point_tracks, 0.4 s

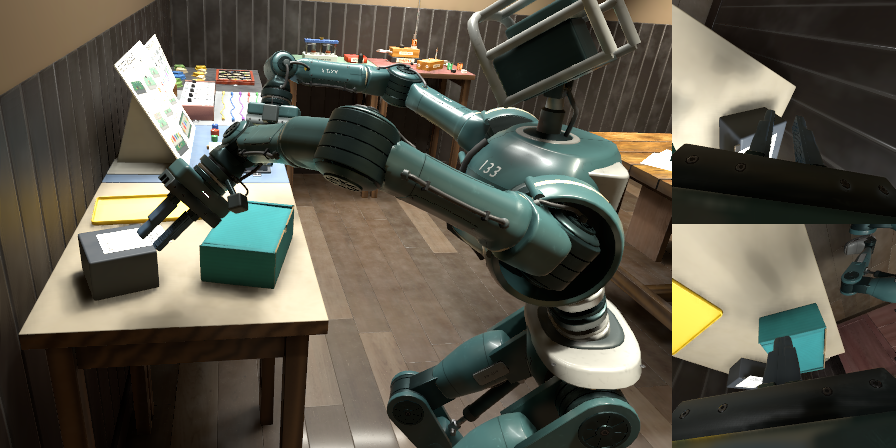R -149 -139 1208, -12 99 -5, 99 12 -9, 0. L -291 20 877, -69 72 -8, -52 -57 -64, 24. Base. Camera 1360, 7 -90 -42
0: (274.2, 105.9, 1.214)
1: (262.7, 159.1, 1.209)
2: (271.6, 160.1, 1.207)
10: (206.0, 182.0, 0.887)
11: (142.0, 227.7, 0.863)
12: (162.2, 243.2, 0.891)
base: (0.000, 0.000, 0.000)

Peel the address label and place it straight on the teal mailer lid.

0: (274.2, 105.8, 1.214)
1: (262.6, 159.1, 1.209)
2: (271.6, 160.1, 1.207)
10: (225.1, 173.2, 0.980)
11: (168.2, 214.6, 0.957)
12: (185.7, 228.8, 0.985)
